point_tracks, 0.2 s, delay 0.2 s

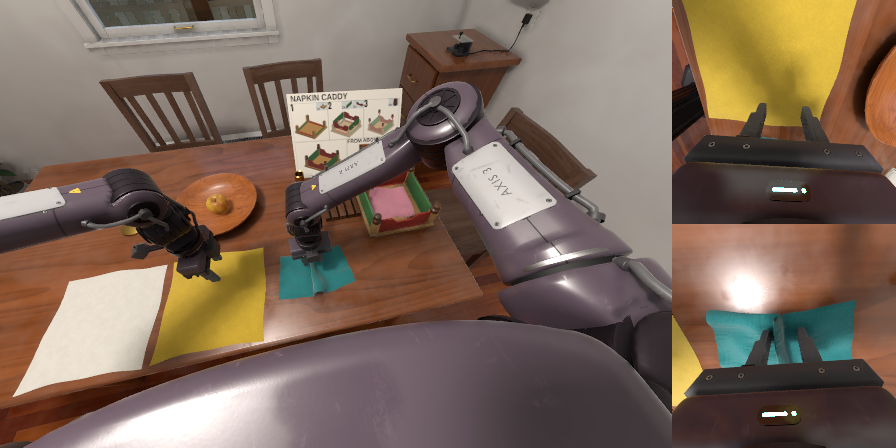R -73 112 704, -1 56 83, 97 -21 15, 38. L -318 115 591, 1 55 83, -20 -81 54, 50. Base. Head -12 56. Camera 666, 0 -56 -83
0: (308.4, 239.8, 0.604)
1: (302.7, 261.0, 0.699)
2: (320.9, 256.6, 0.708)
10: (189.8, 245.0, 0.491)
11: (215.8, 254.7, 0.610)
12: (213.4, 279.0, 0.572)
base: (0.000, 0.000, 0.000)
head: (-0.208, 0.976)

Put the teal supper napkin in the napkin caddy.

0: (310.1, 249.6, 0.588)
1: (304.1, 269.9, 0.684)
2: (322.7, 265.3, 0.692)
10: (190.0, 245.0, 0.492)
11: (215.9, 254.7, 0.610)
12: (213.6, 279.0, 0.572)
